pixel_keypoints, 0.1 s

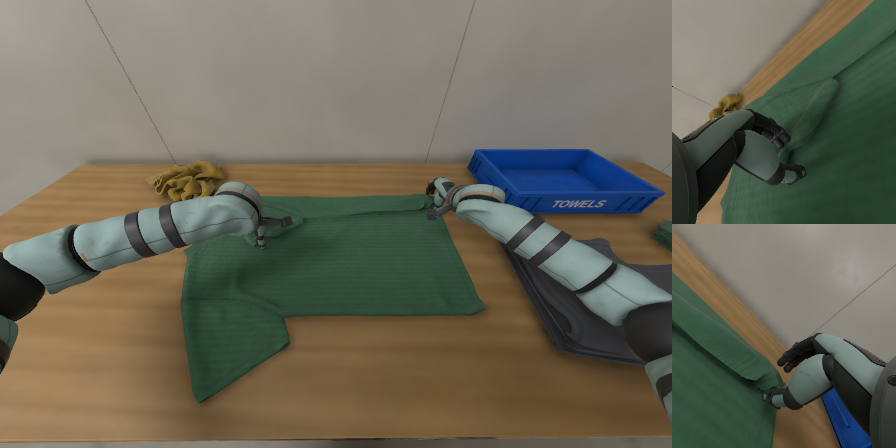R 275 -71 648, 0 33 94, 0 -94 33, 36, tips 13 15 104, 18 63 106, 4 64 105. L -187 36 564, 0 72 69, 33 65 -68, 36, tips 13 -15 105, 18 -64 105, 4 -64 105. Base. Head 0 28. Camera 442, 0 -72 -70

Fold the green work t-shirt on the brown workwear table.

R618423479599474477595444485t500500500i500500500m500500500 L412471468427542467424515478t500500500i500500500m500500500 B500500500
